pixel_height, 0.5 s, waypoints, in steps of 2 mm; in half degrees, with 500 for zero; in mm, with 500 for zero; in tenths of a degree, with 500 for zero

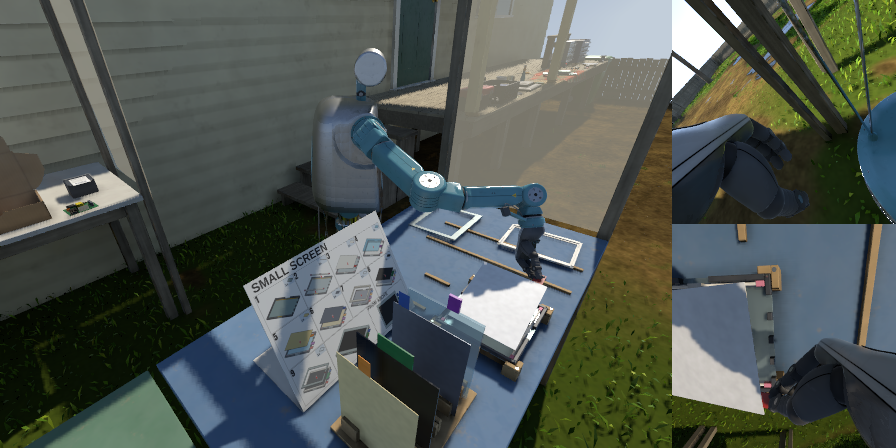R 514 590 704, 1 33 -94, 2 94 33, 0, tips 15 41 124, 21 50 126, 2 50 124. L 100 989 1635, 0 100 0, -99 0 15, 40, tips 15 -19 125, 21 -75 125, 4 -75 126. Base. Camera 1552, -2 50 87, 100 4 0

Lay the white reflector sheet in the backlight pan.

R534281471503504502500t504535480i497474486m503490494 L360229281500500500501t500500499i500500500m500500499 B500500500
